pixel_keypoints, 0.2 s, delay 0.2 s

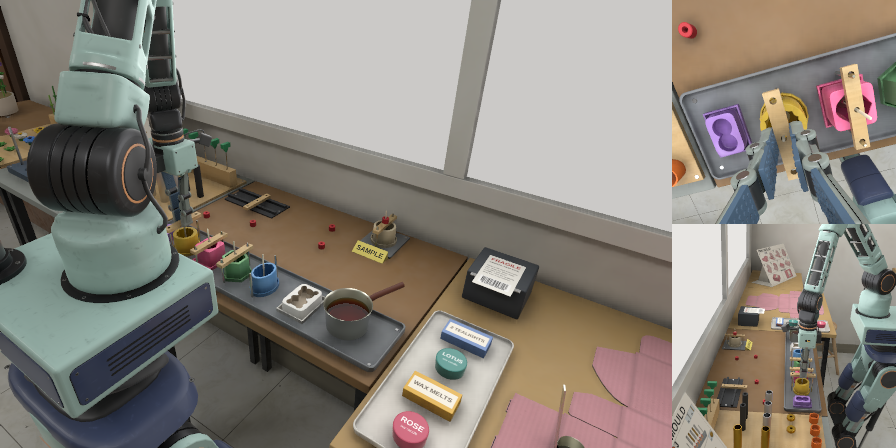R -355 -19 1050, -2 86 51, 83 30 -47, 15. Base. Camera 634, 3 -86 -52

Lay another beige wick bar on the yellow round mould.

R339421505343489503351494507 B500500500
